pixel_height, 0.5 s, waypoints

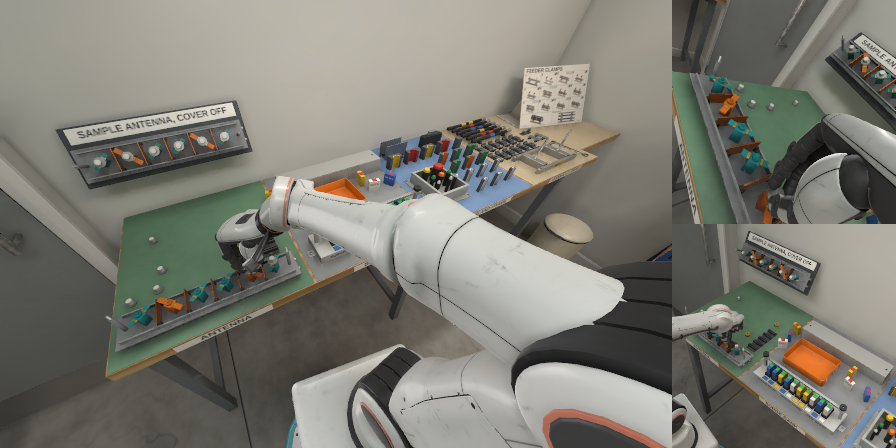R -225 527 372, -8 100 2, -91 -8 41, 3, tips 22 53 176, 33 77 178, 9 77 177, -14 61 80, -31 59 72. Base. Camera 610, 0 71 70, 100 0 0

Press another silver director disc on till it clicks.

R247265086499500500497t500505498i500498499m500498499r500500500l501500501 B500500500
